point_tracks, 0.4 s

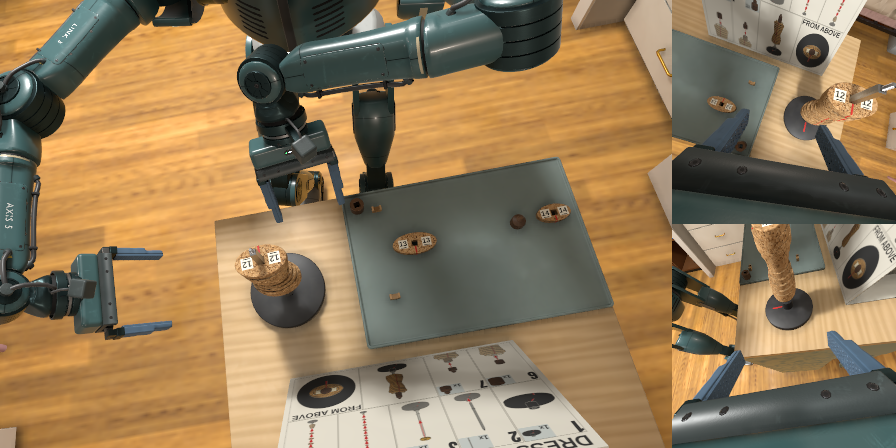R -292 108 750, 74 4 67, 25 91 -34, 110. L -43 -31 709, 22 77 59, -96 28 -1, 89. Base. Camera 900, -9 -33 -94
0: (75.2, 292.9, 0.669)
1: (152.6, 251.9, 0.772)
2: (162.2, 327.6, 0.728)
10: (285.4, 134.6, 0.638)
11: (273.8, 213.2, 0.708)
12: (341.1, 193.4, 0.710)
base: (0.000, 0.000, 0.000)

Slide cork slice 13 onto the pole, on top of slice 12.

0: (75.3, 293.1, 0.669)
1: (152.6, 252.1, 0.772)
2: (162.2, 327.8, 0.728)
10: (338.7, 149.2, 0.700)
11: (350.8, 222.5, 0.765)
12: (392.3, 176.9, 0.787)
